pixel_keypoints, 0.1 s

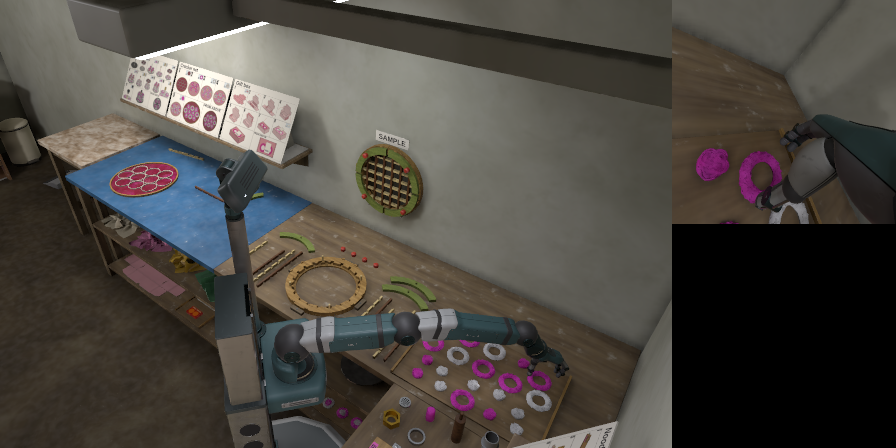R 677 484 1590, 1 81 59, 100 -1 0, 74, tips 15 4 126, 24 93 126, 6 93 126. Base. Camera 1393, -1 -81 -59

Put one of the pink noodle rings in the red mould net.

R714683500690719500721719500t500494499i500503500m500503500 B500500500
